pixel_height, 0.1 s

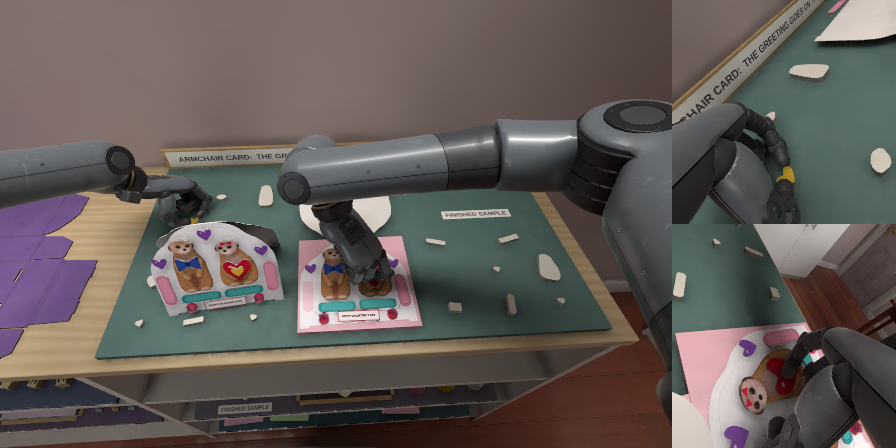R 42 519 320, -4 100 6, 66 7 -75, 25, tips 18 17 108, 27 75 109, 6 44 74, -13 40 66. L -304 545 454, 17 97 -17, -52 -6 -85, 4, tips 17 -30 107, 25 -59 109, 6 -44 71, -13 -40 63. Base. Camera 555, 0 77 63, 100 0 0

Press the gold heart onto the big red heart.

R358268030500500500501t500500500i500500500m500500501r500500500 L194220009500500500496t501497499i500503499m500500497r500500498 B500500500
